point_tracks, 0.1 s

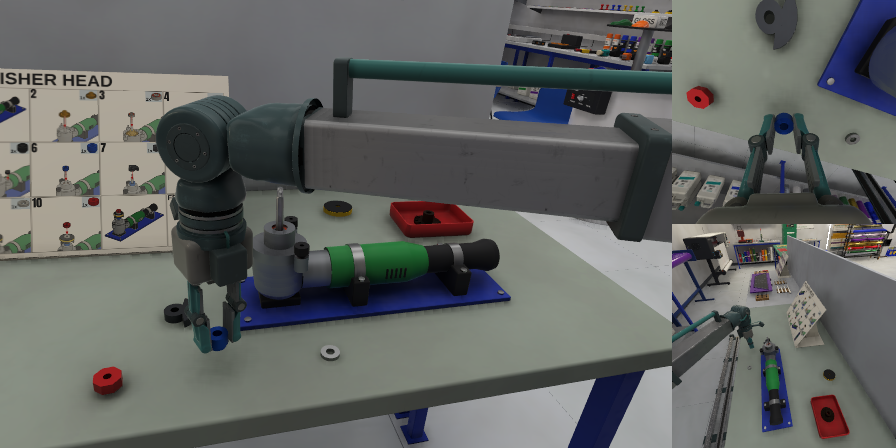R -137 123 537, -7 90 43, 79 -21 57, 23. Base. Camera 403, 7 -90 -44
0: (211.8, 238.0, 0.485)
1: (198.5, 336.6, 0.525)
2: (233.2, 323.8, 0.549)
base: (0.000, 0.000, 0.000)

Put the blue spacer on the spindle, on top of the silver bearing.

0: (208.8, 176.4, 0.456)
1: (197.2, 285.3, 0.497)
2: (231.4, 274.7, 0.520)
